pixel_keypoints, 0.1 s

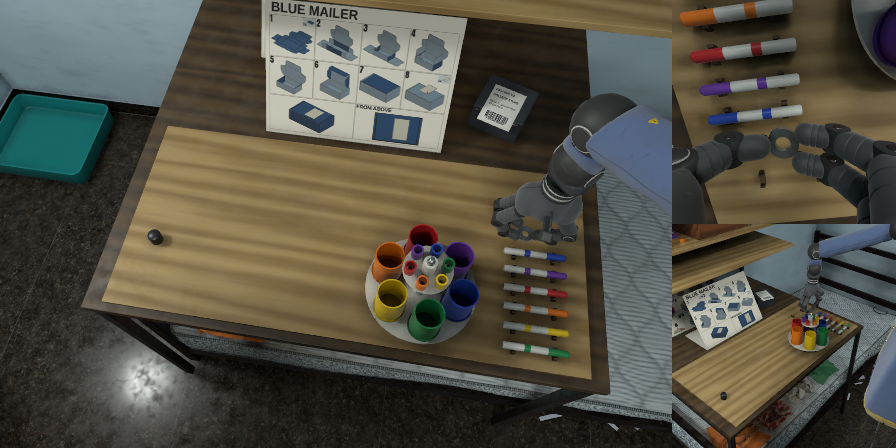R 381 19 1034, 2 43 90, -94 -30 16, 20, tips 0 -24 159, 15 19 160, -15 19 160. Base. Camera 1797, -1 -44 -90

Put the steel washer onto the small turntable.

R693467450680515456667509454t500506498i500495498m500494498
